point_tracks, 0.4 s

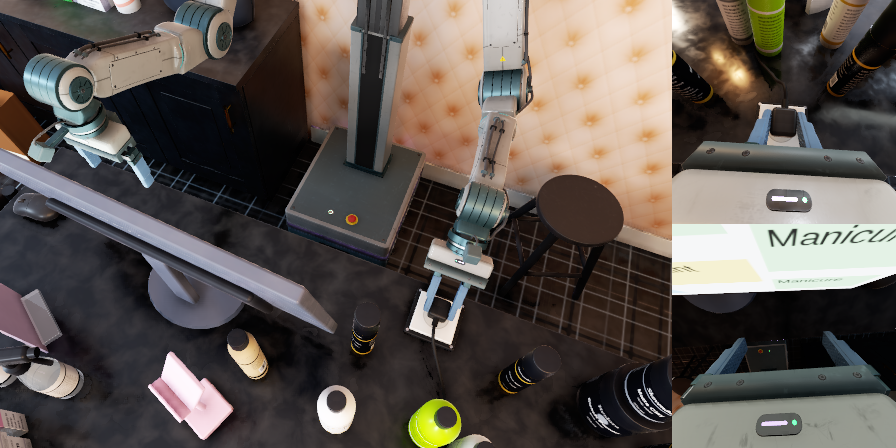R -405 -102 829, 0 50 86, -92 -33 19, 110. L 195 158 827, -27 92 30, -92 -33 19, 35. Camera 859, 0 -51 -86
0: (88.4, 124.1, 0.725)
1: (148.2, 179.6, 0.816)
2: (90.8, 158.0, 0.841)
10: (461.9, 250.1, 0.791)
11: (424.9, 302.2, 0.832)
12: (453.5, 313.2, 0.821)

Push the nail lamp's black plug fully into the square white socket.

0: (88.5, 123.9, 0.725)
1: (148.3, 179.5, 0.816)
2: (90.9, 158.0, 0.841)
10: (460.7, 253.3, 0.802)
11: (426.5, 305.6, 0.842)
12: (449.7, 314.6, 0.833)
